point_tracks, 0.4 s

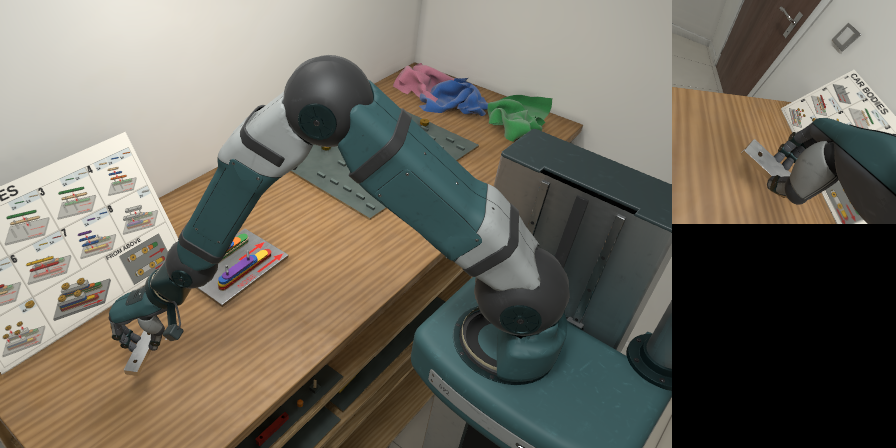R -330 203 1024, -2 73 68, -99 -13 11, 18, tips 14 30 124, 23 63 125, 6 64 125. Base. Camera 924, 3 -77 -64
0: (126.8, 296.4, 0.943)
1: (152.6, 343.6, 1.022)
2: (131.6, 340.2, 1.026)
3: (0.014, 0.030, 0.124)
4: (0.023, 0.063, 0.125)
5: (0.006, 0.064, 0.125)
base: (0.000, 0.000, 0.000)

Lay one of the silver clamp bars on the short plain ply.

0: (159.0, 253.1, 1.020)
1: (177.0, 300.5, 1.099)
2: (166.0, 297.2, 1.104)
3: (0.017, 0.059, 0.112)
4: (0.022, 0.049, 0.120)
5: (0.006, 0.050, 0.119)
